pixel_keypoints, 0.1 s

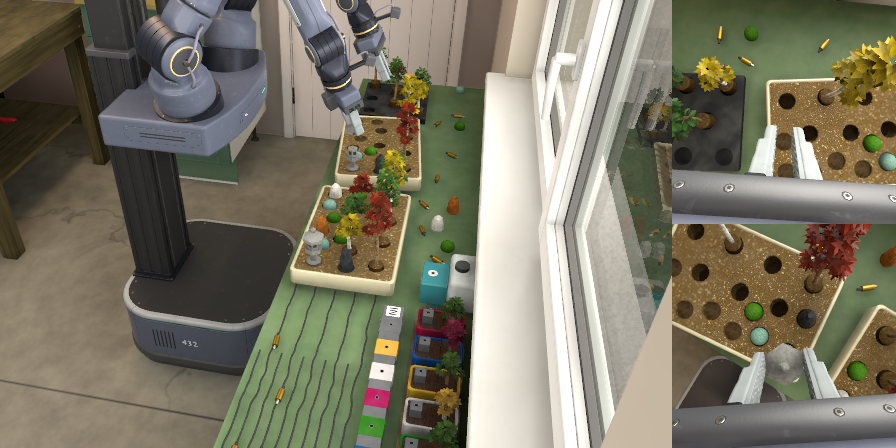R 44 -237 1573, 31 67 68, 42 55 -72, 39. L 133 -402 1759, 41 78 47, -21 59 -78, 15. Base. Camera 917, 1 -80 -60

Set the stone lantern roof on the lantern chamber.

R502300505512353503521367507 L531215500547280500549272500
